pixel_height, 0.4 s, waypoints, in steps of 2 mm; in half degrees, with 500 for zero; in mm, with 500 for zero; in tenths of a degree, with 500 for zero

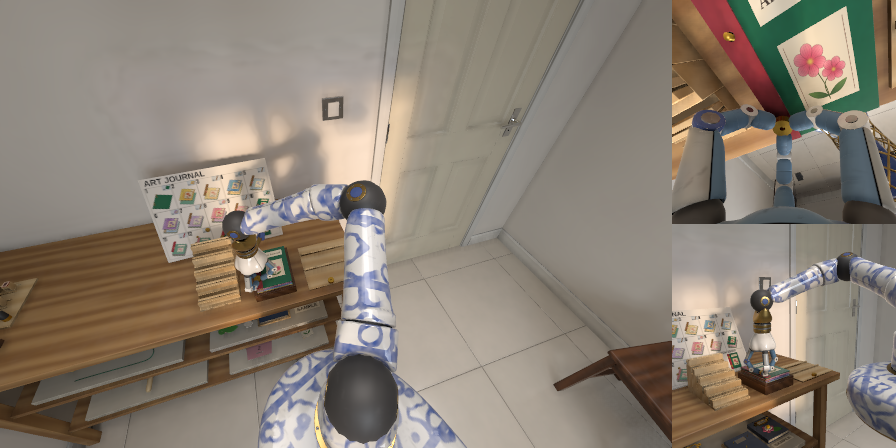R -246 721 479, 0 100 1, 78 1 -62, 16, tips 0 -19 131, 13 7 131, -12 7 131. Base. Camera 1601, 0 70 71, 100 0 0

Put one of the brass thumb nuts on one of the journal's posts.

R258280440500533500485t500502499i493498496m506499497 B500500500
